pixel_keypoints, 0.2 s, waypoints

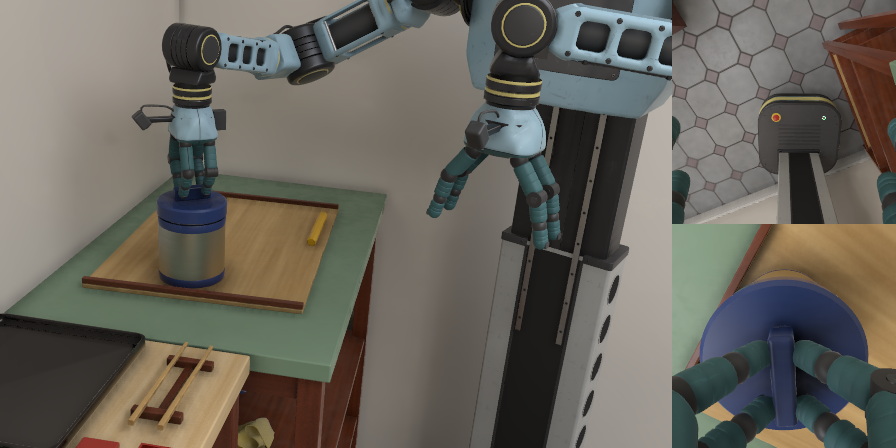R -230 -60 1237, -6 93 36, -43 -35 83, 9, tips 18 -13 130, 19 11 130, -19 13 131, -19 -12 130. L 181 -7 891, -7 93 36, -81 -26 52, 112, tips 19 66 131, 19 -66 131, -19 -66 131, -19 66 131. Base. Camera 1435, 7 -93 -36

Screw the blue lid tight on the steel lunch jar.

R356333500360448498354437502t500496500i500504500m500504500r500496500 L670337500605468500709512500 B500500500
